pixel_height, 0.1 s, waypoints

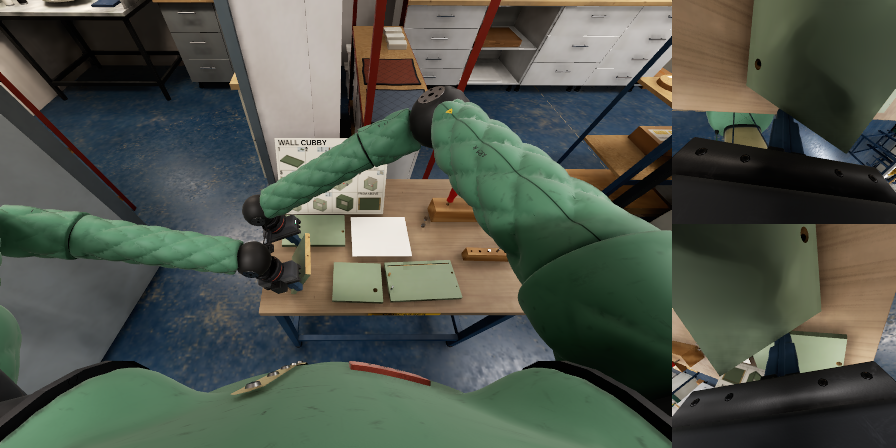R -126 757 456, 42 91 5, -90 42 -7, 0. L -113 759 297, 42 91 2, 90 -42 8, 0. Base. Head 0 54. Camera 857, 0 82 57, 100 0 0

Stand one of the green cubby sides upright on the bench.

R296241107501500474500 L296283108504499475500 B500501500 E499499
